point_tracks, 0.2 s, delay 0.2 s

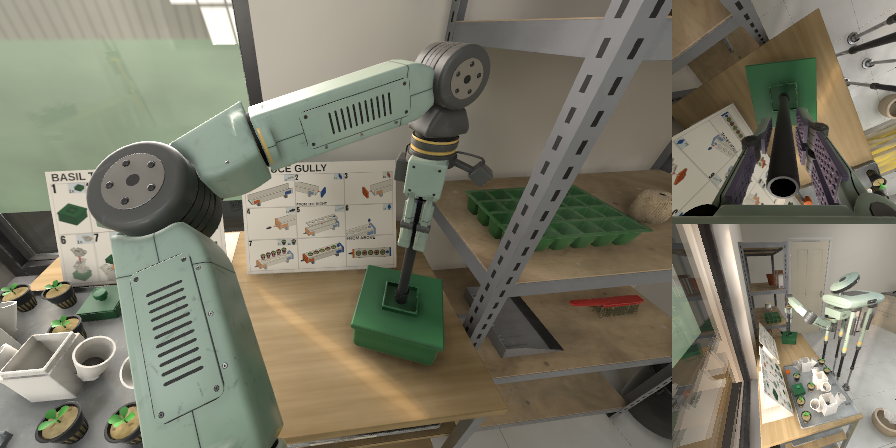R 139 15 481, 0 81 59, -39 54 -74, 30. Base. Head -18 36. Camera 1363, 0 -81 -59
0: (427.2, 168.4, 0.410)
1: (416.1, 223.8, 0.499)
2: (411.1, 239.8, 0.462)
base: (0.000, 0.000, 0.000)
head: (-0.318, 0.628)

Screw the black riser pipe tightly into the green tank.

0: (427.5, 168.5, 0.410)
1: (404.6, 224.1, 0.498)
2: (423.8, 239.6, 0.463)
